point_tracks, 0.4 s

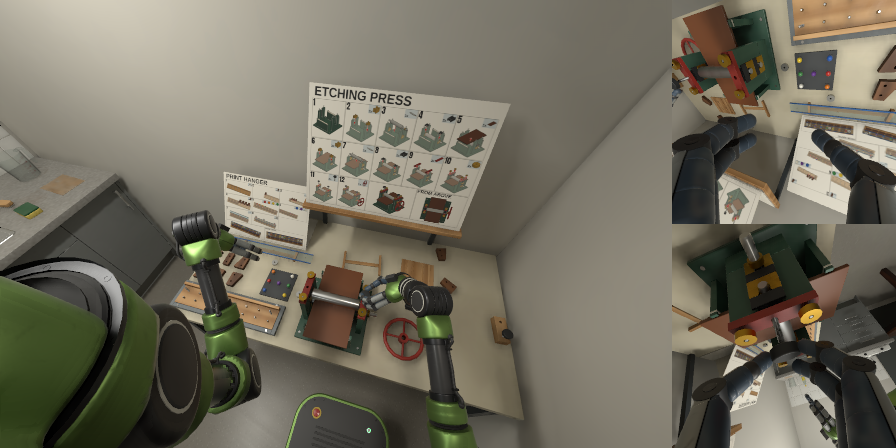R 98 221 782, -70 34 63, -40 55 -73, 23, tips 0 -21 145, 12 23 147, -12 15 145. L -276 89 785, 47 40 79, -82 -14 56, 60, tips 0 39 145, 12 -38 146, -12 -37 146. Base. Camera 1833, 0 -64 -77
0: (398.5, 286.2, 0.706)
1: (367.9, 287.7, 0.798)
2: (363.7, 298.0, 0.767)
3: (0.000, -0.021, 0.145)
4: (0.012, 0.023, 0.147)
5: (-0.012, 0.015, 0.145)
10: (216.0, 237.8, 0.691)
11: (240.4, 248.4, 0.808)
12: (256.1, 253.6, 0.763)
13: (0.000, 0.039, 0.145)
14: (0.012, -0.038, 0.146)
15: (-0.012, -0.037, 0.146)
base: (0.000, 0.000, 0.000)

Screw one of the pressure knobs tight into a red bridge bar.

0: (396.3, 295.9, 0.692)
1: (368.4, 291.2, 0.793)
2: (363.4, 296.2, 0.777)
3: (0.000, -0.010, 0.142)
4: (0.012, 0.010, 0.143)
5: (-0.012, 0.011, 0.144)
10: (216.1, 237.8, 0.690)
11: (240.5, 248.4, 0.807)
12: (256.2, 253.7, 0.763)
